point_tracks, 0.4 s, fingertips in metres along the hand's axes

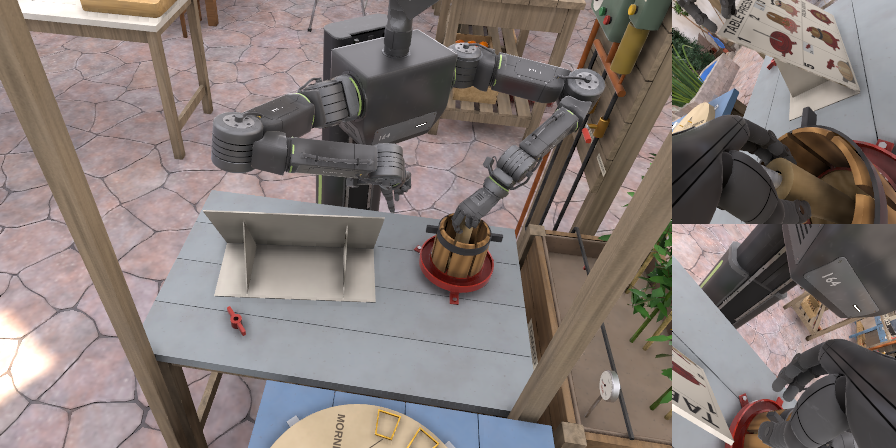R 133 -50 1209, 18 75 64, 16 -66 73, 28, tips 13 19 105, 20 59 105, 5 59 105, -8 34 55, -18 33 50. L 331 5 1325, -3 72 69, 89 -30 34, 28, tips 13 -17 105, 20 -57 105, 6 -58 105, -8 -36 47, -18 -35 43. Base. Camera 1837, 3 -72 -69
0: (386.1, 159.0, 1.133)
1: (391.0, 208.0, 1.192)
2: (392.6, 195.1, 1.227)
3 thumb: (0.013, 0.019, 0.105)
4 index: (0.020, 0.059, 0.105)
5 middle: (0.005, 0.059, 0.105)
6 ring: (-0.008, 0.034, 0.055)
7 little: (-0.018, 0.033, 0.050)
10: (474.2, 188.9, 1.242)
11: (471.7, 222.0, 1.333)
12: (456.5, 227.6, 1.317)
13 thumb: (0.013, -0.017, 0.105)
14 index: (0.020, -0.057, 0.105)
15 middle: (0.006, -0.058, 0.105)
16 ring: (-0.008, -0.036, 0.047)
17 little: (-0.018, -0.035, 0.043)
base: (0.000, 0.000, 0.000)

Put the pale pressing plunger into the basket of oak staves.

0: (386.1, 158.9, 1.133)
1: (391.0, 207.9, 1.192)
2: (392.6, 195.0, 1.227)
3 thumb: (0.013, 0.018, 0.105)
6 ring: (-0.008, 0.034, 0.056)
7 little: (-0.018, 0.032, 0.049)
10: (474.3, 188.6, 1.242)
11: (474.4, 220.8, 1.336)
12: (454.1, 228.3, 1.314)
13 thumb: (0.013, -0.008, 0.105)
14 index: (0.020, -0.069, 0.105)
15 middle: (0.006, -0.069, 0.105)
16 ring: (-0.008, -0.034, 0.049)
17 little: (-0.018, -0.034, 0.044)
